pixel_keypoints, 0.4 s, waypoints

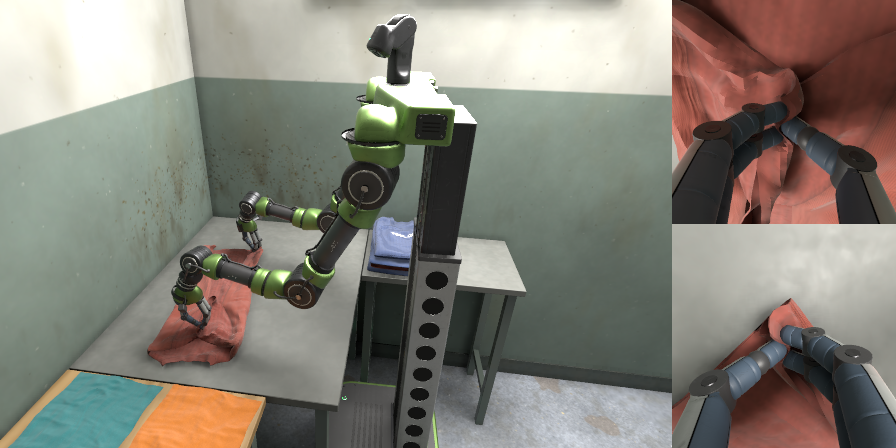R -353 100 1775, 18 87 46, 80 14 -58, 0, tips 0 -7 145, 12 5 147, -12 5 146. L -437 319 1324, 21 88 42, -98 20 6, 0, tips 0 6 145, 12 -6 147, -12 -7 147. Base. Camera 1760, 2 -89 -46

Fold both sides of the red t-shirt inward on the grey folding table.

R410497500415533500418534500t500530480i500473484m500476487 L351601500360647500366645500t500469480i500524486m500524486 B500500500
